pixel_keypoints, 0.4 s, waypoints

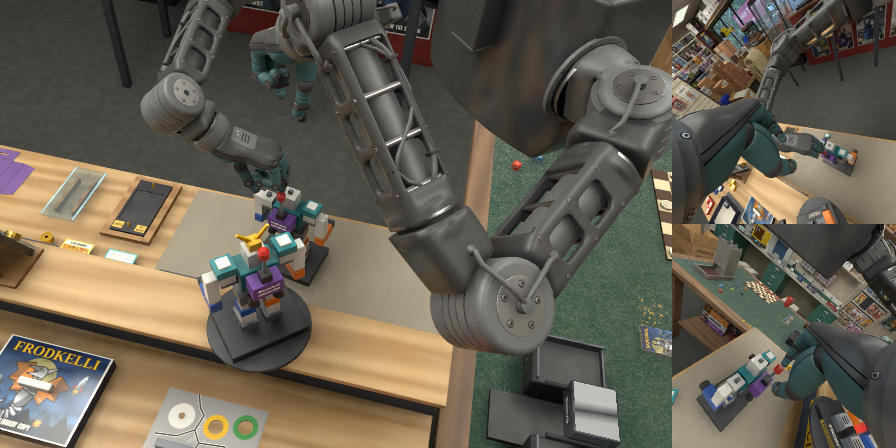R -118 -66 1028, 11 66 74, 99 -4 -11, 17, tips 15 25 124, 15 70 126, 7 43 74, -10 40 66. L -63 -167 793, -6 66 75, 53 66 -53, 19, tips 15 -23 124, 15 -70 125, 6 -44 74, -10 -40 66. Base. Camera 979, 6 -66 -75

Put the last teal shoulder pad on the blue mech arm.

R417351488422434489440432489t500499500i500498499m500500499r500500500 L453191500459323502447303499t500500500i500500500m500500500r500500500 B500500500
